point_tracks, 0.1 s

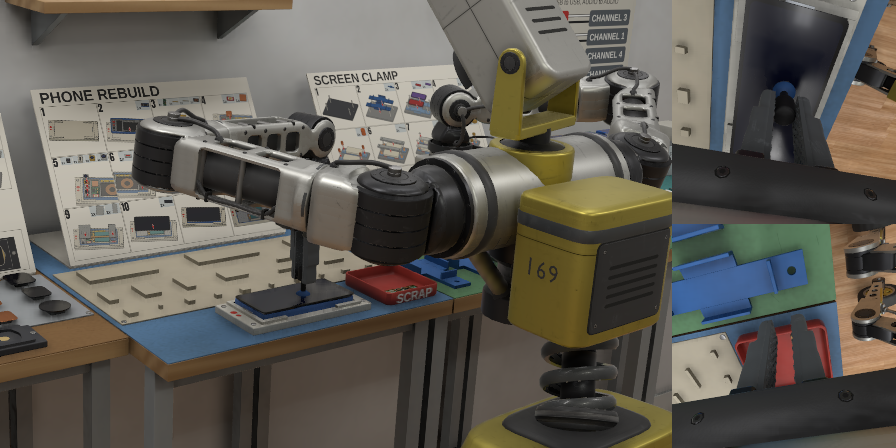R 171 16 1804, -6 96 28, 60 26 -76, 14. L -48 72 1664, -4 96 29, 60 26 -76, 16. Base. Camera 602, 6 -96 -28
0: (447.6, 160.6, 1.770)
1: (434.1, 230.4, 1.817)
2: (448.3, 236.0, 1.791)
10: (305.8, 193.8, 1.629)
11: (310.0, 275.2, 1.650)
12: (295.8, 268.1, 1.677)
base: (0.000, 0.000, 0.000)

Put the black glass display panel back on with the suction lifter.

0: (447.6, 160.6, 1.770)
1: (434.2, 230.4, 1.817)
2: (448.3, 236.0, 1.791)
10: (304.5, 198.4, 1.631)
11: (306.1, 278.2, 1.657)
12: (298.3, 274.3, 1.673)
